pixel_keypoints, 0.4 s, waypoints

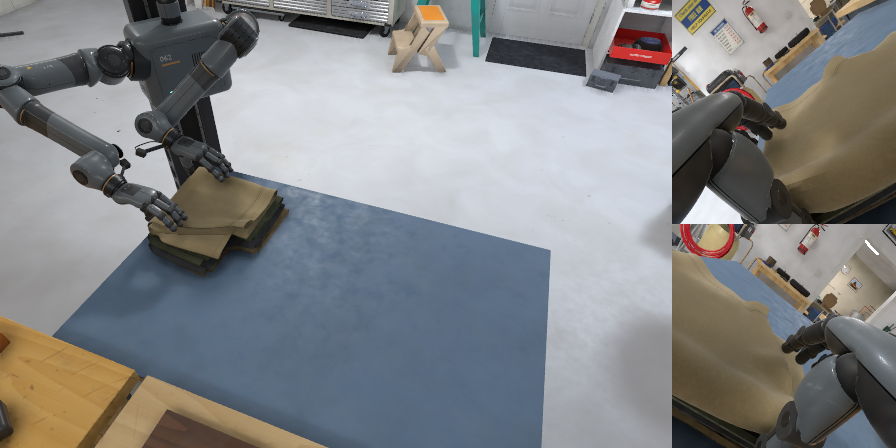R -454 -9 1198, 39 75 53, 85 -6 -53, 96, tips 17 -13 122, 29 106 123, 6 107 125, -18 107 121. L -376 -135 1328, 39 76 52, -84 6 54, 96, tips 17 10 123, 29 -106 123, 6 -107 125, -18 -107 121. Base. Camera 1701, 0 -72 -70

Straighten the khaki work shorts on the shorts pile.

R297438502313494502339488501t500500500i500501500m500501500r500500500 L346376502357431500382425504t501497501i500500501m500500500r500500500 B500500500
